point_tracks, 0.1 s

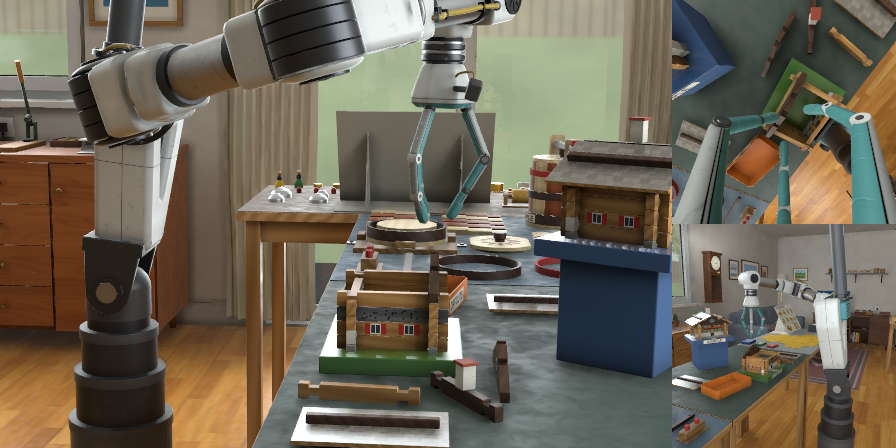R 143 -18 1474, -1 99 15, -100 -3 10, 52, tips 0 -16 199, 35 20 199, -35 21 200. Base. Camera 425, 1 -99 -16
0: (440.6, 123.5, 1.456)
1: (464.2, 210.9, 1.471)
2: (412.0, 209.4, 1.478)
3: (0.000, -0.016, 0.199)
4: (0.035, 0.020, 0.199)
5: (-0.035, 0.021, 0.200)
base: (0.000, 0.000, 0.000)

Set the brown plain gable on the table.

0: (438.4, 150.5, 1.463)
1: (461.9, 237.1, 1.479)
2: (410.1, 235.5, 1.486)
4: (0.036, 0.021, 0.199)
5: (-0.036, 0.021, 0.200)
